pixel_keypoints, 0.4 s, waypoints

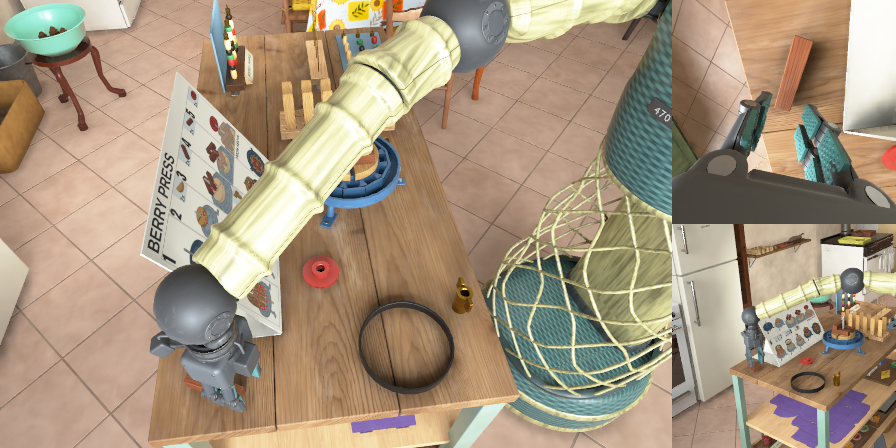R -149 234 670, 2 64 77, 32 -73 60, 42. Base. Camera 726, -1 -64 -77

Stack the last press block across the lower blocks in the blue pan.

R382699550389776544407719542 B500500500
